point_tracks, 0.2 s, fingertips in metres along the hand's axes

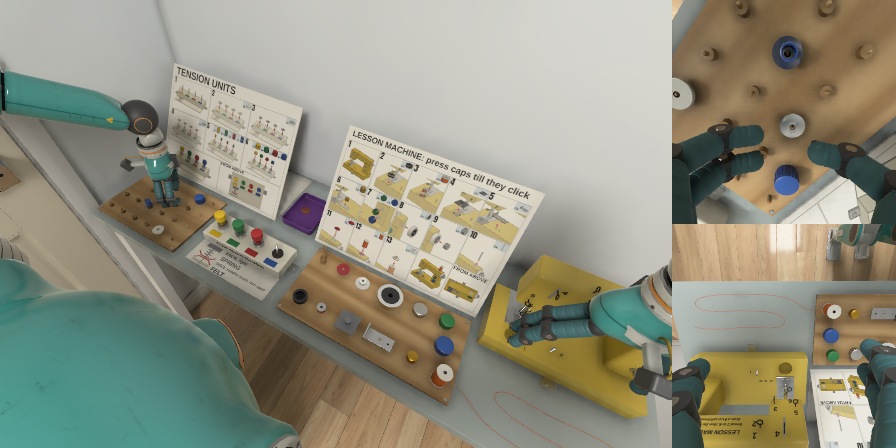R 315 174 417, -6 65 75, -90 -37 25, 126, tips 0 -75 146, 12 74 147, -12 74 147. L -432 -74 859, -6 65 75, -18 -75 64, 33, tips 0 27 130, 12 -23 131, -12 -23 131. Base. Camera 656, 6 -65 -75
0: (649.9, 316.5, 0.327)
1: (640.1, 384.1, 0.399)
2: (518.2, 331.1, 0.435)
3 thumb: (0.000, -0.075, 0.146)
4 index: (0.012, 0.074, 0.147)
5 middle: (-0.012, 0.074, 0.147)
10: (158.0, 159.7, 0.769)
11: (175.5, 188.9, 0.876)
12: (172.7, 202.6, 0.842)
13 thumb: (0.000, 0.027, 0.130)
14 index: (0.012, -0.023, 0.131)
15 middle: (-0.012, -0.023, 0.131)
base: (0.000, 0.000, 0.000)

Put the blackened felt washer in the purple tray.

0: (650.0, 316.7, 0.327)
1: (640.1, 384.3, 0.399)
2: (518.3, 331.2, 0.436)
10: (165.4, 156.6, 0.741)
11: (182.5, 186.6, 0.849)
12: (179.7, 201.8, 0.813)
14 index: (0.012, -0.026, 0.130)
15 middle: (-0.012, -0.027, 0.131)
